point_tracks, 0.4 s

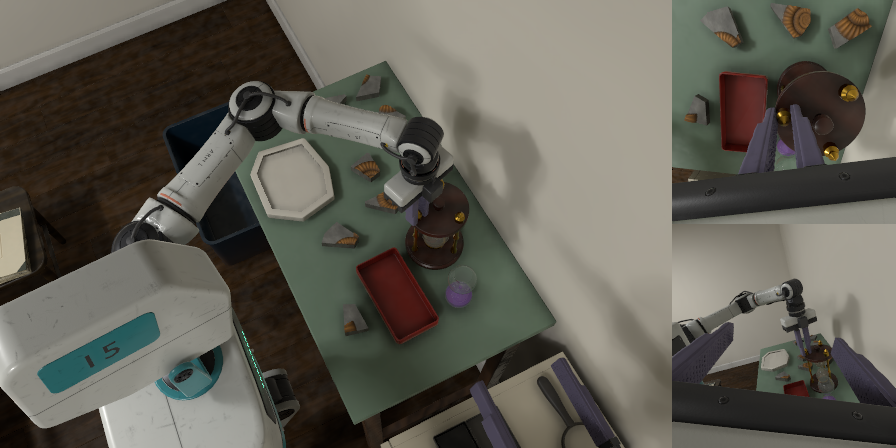R 250 210 904, -35 -79 50, 90 -14 42, 128. L 159 -20 1320, 8 44 89, 75 -62 24, 18. Base. Camera 1370, -8 -44 -89
0: (568.1, 466.4, 0.844)
1: (476.5, 392.8, 0.874)
2: (563.1, 367.1, 0.935)
10: (417.6, 182.2, 1.213)
11: (423.0, 206.6, 1.324)
12: (409.0, 218.8, 1.315)
base: (0.000, 0.000, 0.000)

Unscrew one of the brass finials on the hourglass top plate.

10: (417.8, 182.7, 1.212)
11: (425.6, 204.2, 1.326)
12: (406.3, 221.3, 1.313)
